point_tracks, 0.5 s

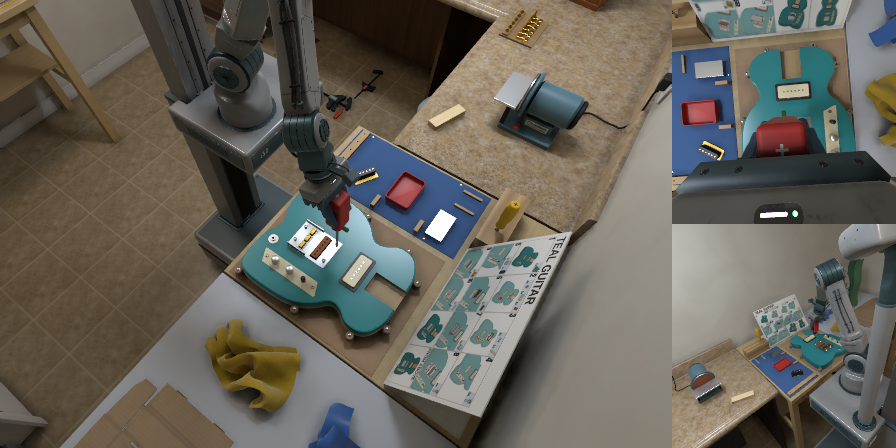R 7 -24 905, 28 64 71, -59 70 -40, 42. Base. Camera 988, 1 -49 -87
0: (321.7, 172.4, 0.819)
1: (346.3, 202.6, 0.917)
2: (329.9, 222.1, 0.892)
base: (0.000, 0.000, 0.000)

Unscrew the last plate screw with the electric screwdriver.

0: (322.4, 174.9, 0.826)
1: (345.2, 206.3, 0.922)
2: (331.6, 222.5, 0.901)
